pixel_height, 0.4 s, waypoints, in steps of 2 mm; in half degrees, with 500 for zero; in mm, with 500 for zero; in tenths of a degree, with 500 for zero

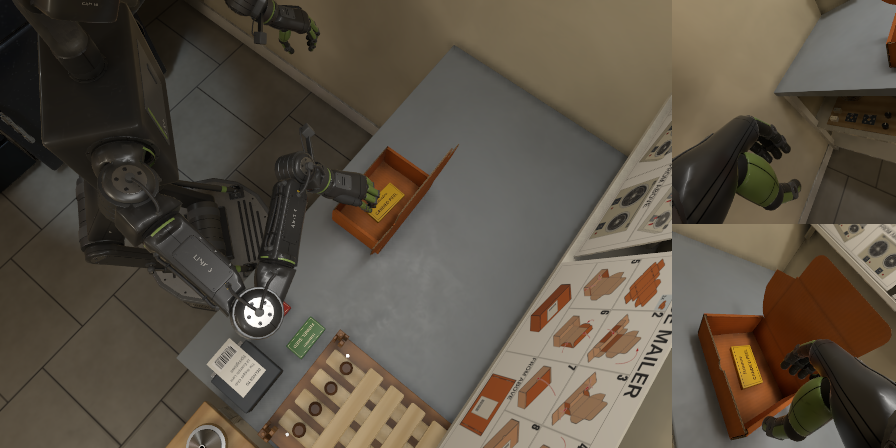R 67 1024 416, 11 99 1, 99 -11 0, 67, tips 15 6 124, 21 87 125, 4 88 126, -12 88 122, -27 87 110. L -67 1022 843, 11 99 3, -97 11 -22, 36, tips 15 -21 124, 21 -73 126, 4 -73 125, -12 -73 122, -28 -75 110. Base. Camera 1982, 3 95 32, 100 -3 0

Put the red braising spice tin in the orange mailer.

R340199485500475497499t500500500i500500500l499503499 L300047480500500500501t500501500i500500500l500500500 B500500500
